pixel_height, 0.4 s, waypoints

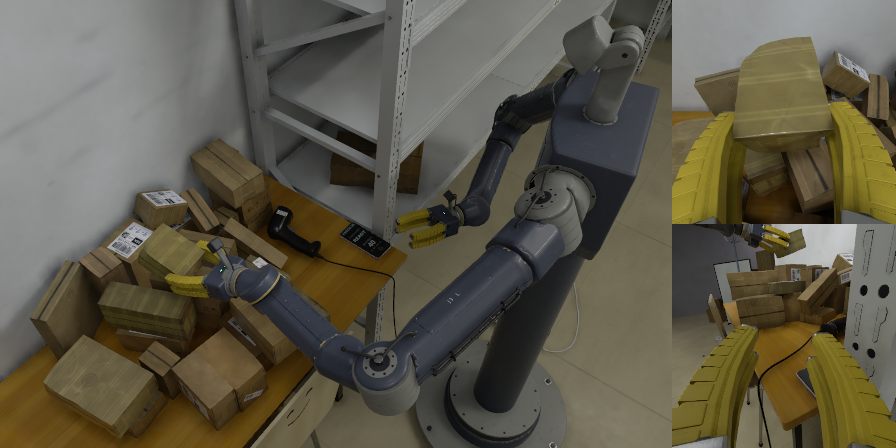R 190 1347 1133, -89 -9 -44, -45 18 87, 54. L -342 1144 867, -82 30 49, 51 -1 86, 84. Camera 1445, 0 76 66, 100 0 0

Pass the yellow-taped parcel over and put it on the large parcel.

R401236110507498502499 L210242297498552508485
